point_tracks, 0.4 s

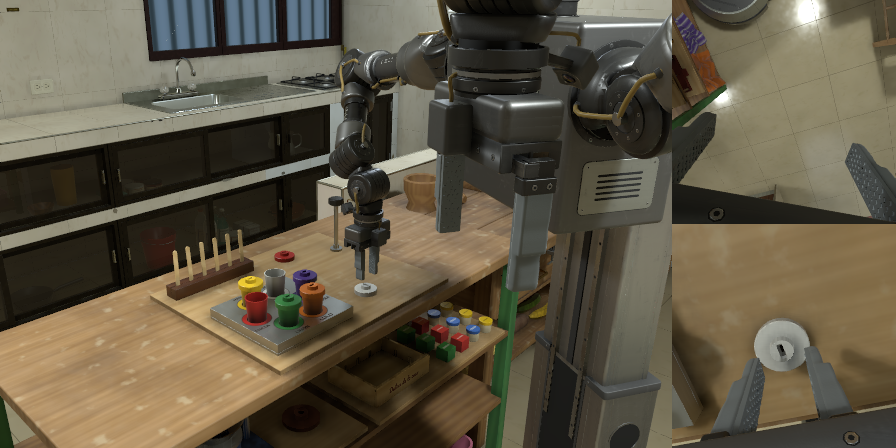R 72 111 1463, 0 94 35, 69 -25 68, 35. L 116 15 497, 0 94 35, 27 33 -90, 110. Base. Camera 677, 0 -94 -35
0: (366.9, 222.4, 1.421)
1: (358.0, 274.1, 1.444)
2: (373.5, 266.9, 1.482)
10: (493.4, 89.1, 0.456)
11: (525.3, 275.1, 0.439)
12: (445.2, 215.4, 0.556)
base: (0.000, 0.000, 0.000)

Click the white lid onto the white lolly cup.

0: (365.5, 231.1, 1.427)
1: (356.6, 282.5, 1.450)
2: (372.2, 275.1, 1.488)
10: (493.1, 88.8, 0.456)
11: (524.9, 274.7, 0.439)
12: (445.0, 215.1, 0.556)
